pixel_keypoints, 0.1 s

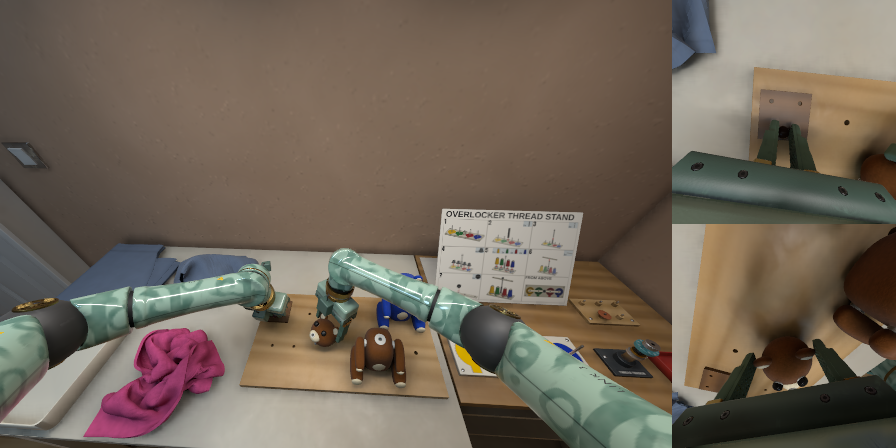R -17 274 611, -19 86 48, 63 48 -61, 77. L -179 261 663, 5 60 80, 98 11 -14, 15. Base. Camera 657, 0 -79 -62

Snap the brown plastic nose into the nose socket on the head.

R501602500483630496503667504 L426605482442627487436625484
